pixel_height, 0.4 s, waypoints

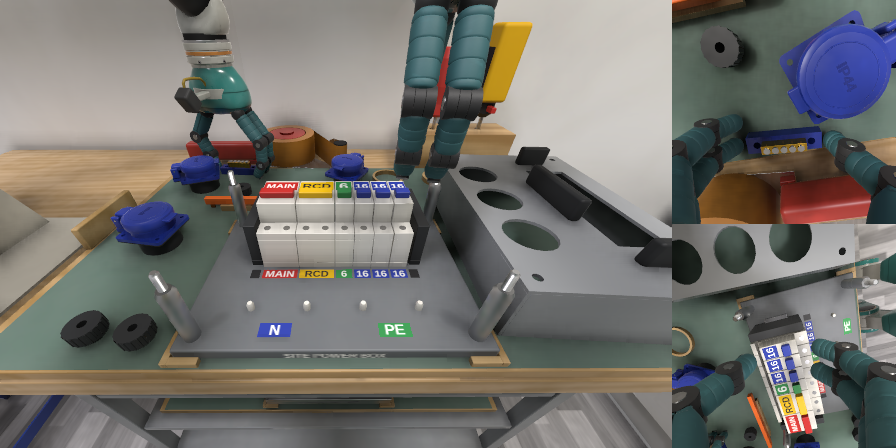R 69 75 209, 0 100 0, -20 0 -98, 47, tips 0 -33 146, 12 32 147, -12 31 147. L -171 184 414, 0 100 0, -97 0 23, 70, tips 0 43 145, 12 -43 146, -12 -44 146. Base. Head 0 37. Camera 214, 0 60 80, 100 0 0

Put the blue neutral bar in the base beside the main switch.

R418144139500500500499t500500500i500500500m500501500 L236164029500500500487t500493500i500506500m500506500 B500500500 E500499
